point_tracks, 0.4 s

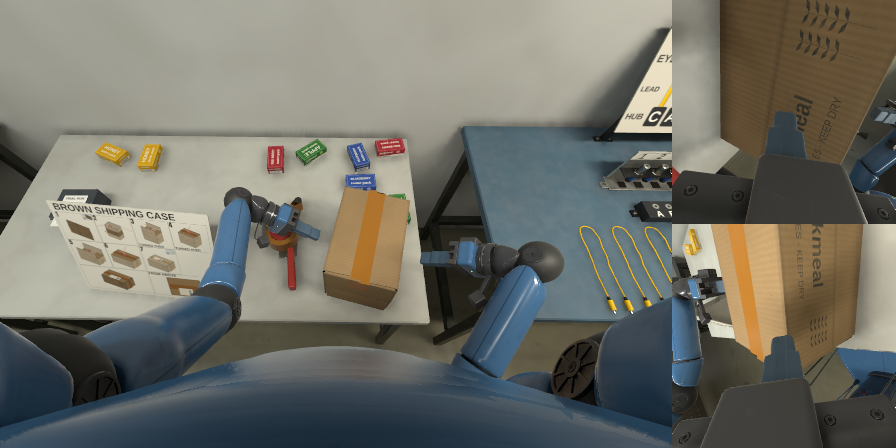R 212 81 720, -70 5 72, 67 40 62, 0. L -60 30 873, 86 39 32, 46 -33 -82, 0. Base. Head 0 61. Camera 1702, 0 -48 -88
0: (478.9, 259.2, 0.634)
1: (423.8, 256.3, 0.713)
2: (428.0, 259.1, 0.726)
10: (274.7, 216.5, 0.835)
11: (315.3, 232.4, 0.865)
12: (312.5, 234.6, 0.882)
base: (0.000, 0.000, 0.000)
head: (0.000, 1.071)

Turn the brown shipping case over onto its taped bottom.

0: (480.2, 256.5, 0.724)
1: (428.3, 255.1, 0.786)
2: (430.8, 258.2, 0.800)
10: (274.7, 216.6, 0.835)
11: (315.3, 232.5, 0.865)
12: (312.5, 234.7, 0.881)
head: (0.002, 1.070)
